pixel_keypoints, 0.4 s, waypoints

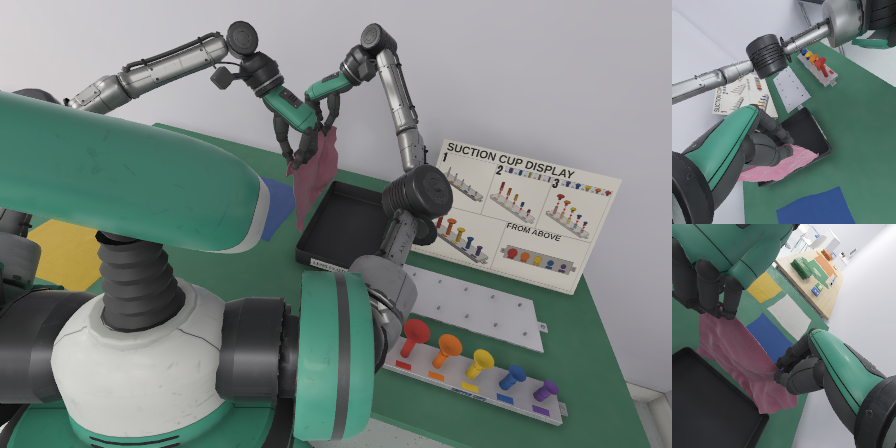R -39 -222 766, -11 74 67, -99 -14 -1, 0, tips 15 37 124, 23 49 125, 5 48 126, -13 47 122, -28 49 109. L -83 -126 648, -11 73 67, -96 -26 13, 0, tips 14 -39 125, 22 -52 126, 4 -52 126, -13 -47 122, -28 -49 109. Base. Camera 619, 11 -74 -67

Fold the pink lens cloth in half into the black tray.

R477292524477368522468366521t502517494i497490496m500494497r500500500l500500500 L447329529442412525452415526t503478492i498512495m500505498r500499500l500500500 B500500500
